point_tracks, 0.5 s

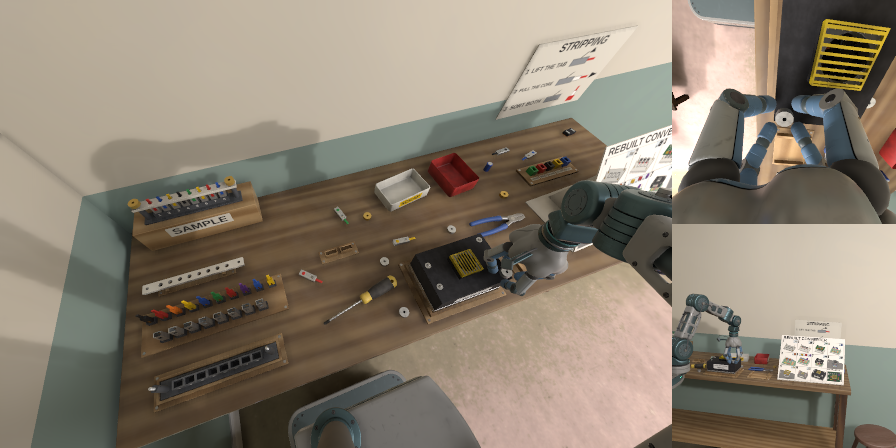R 400 112 627, 0 53 85, 34 -79 50, 36, tips 0 -27 157, 28 0 158, 0 28 158, -28 0 157. Base. Head 70 58. Camera 696, 0 -53 -85
0: (539.6, 247.3, 0.526)
1: (506.2, 281.7, 0.613)
2: (506.8, 260.5, 0.641)
3: (0.000, -0.027, 0.157)
4: (0.028, 0.000, 0.158)
5: (0.000, 0.028, 0.158)
6: (-0.028, 0.000, 0.157)
base: (0.000, 0.000, 0.000)
head: (1.220, 1.012)

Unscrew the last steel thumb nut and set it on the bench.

0: (539.5, 247.3, 0.526)
1: (494.2, 270.5, 0.628)
2: (518.2, 270.4, 0.628)
3: (0.000, -0.027, 0.158)
5: (0.000, 0.027, 0.158)
head: (1.219, 1.012)
